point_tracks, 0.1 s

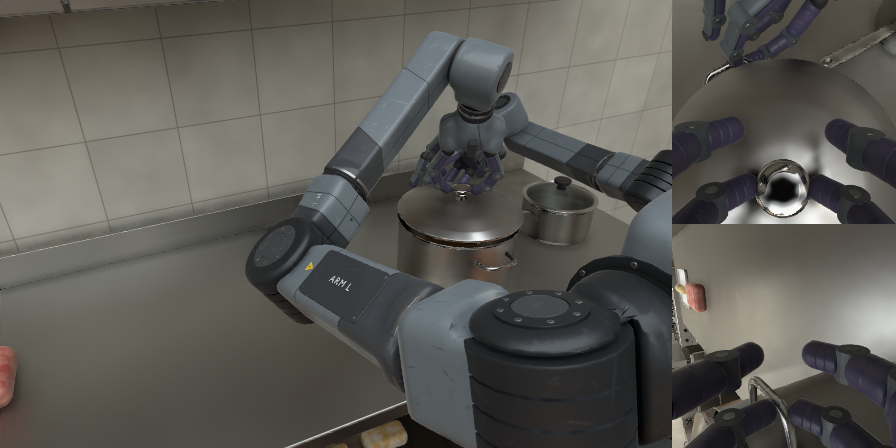R 206 -76 1185, -73 69 -4, 51 58 63, 25, tips 22 -22 176, 22 22 176, -22 12 173, -22 -15 174. L 247 -88 1006, 8 56 82, 99 6 -13, 55, tips 22 37 176, 22 -37 176, -22 -27 175, -22 27 175. Camera 699, -2 -86 -50
0: (461.2, 154.8, 1.191)
1: (420.1, 183.9, 1.171)
2: (428.0, 196.1, 1.200)
3: (0.022, -0.022, 0.176)
4: (0.022, 0.022, 0.176)
5: (-0.022, 0.012, 0.173)
6: (-0.022, -0.015, 0.174)
10: (469.0, 135.1, 0.907)
11: (480.2, 178.9, 1.001)
12: (441.4, 177.2, 1.011)
13: (0.022, 0.037, 0.176)
14: (0.022, -0.037, 0.176)
15: (-0.022, -0.027, 0.175)
16: (-0.022, 0.027, 0.175)

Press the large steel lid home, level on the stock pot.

0: (461.0, 154.8, 1.190)
1: (420.1, 184.1, 1.171)
2: (428.0, 196.2, 1.200)
4: (0.022, 0.023, 0.176)
5: (-0.022, -0.002, 0.167)
6: (-0.022, 0.000, 0.167)
10: (468.1, 140.1, 0.911)
11: (479.2, 183.2, 1.005)
12: (440.6, 181.5, 1.015)
15: (-0.022, -0.012, 0.171)
16: (-0.022, 0.012, 0.170)
